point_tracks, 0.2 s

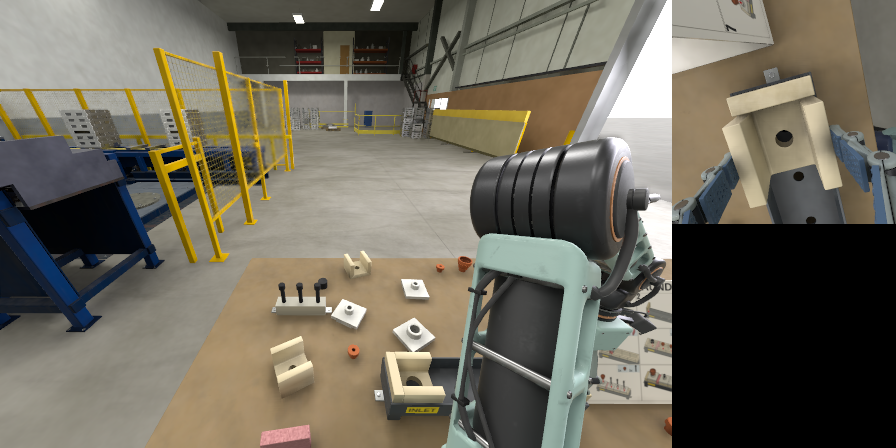R 480 318 506, 1 88 47, 0 47 -88, 95. Base. Camera 651, 0 -89 -46
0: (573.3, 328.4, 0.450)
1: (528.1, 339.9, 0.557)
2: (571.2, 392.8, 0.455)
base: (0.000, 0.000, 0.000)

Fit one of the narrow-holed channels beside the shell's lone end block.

0: (573.0, 329.4, 0.451)
1: (530.0, 343.1, 0.552)
2: (568.1, 390.0, 0.462)
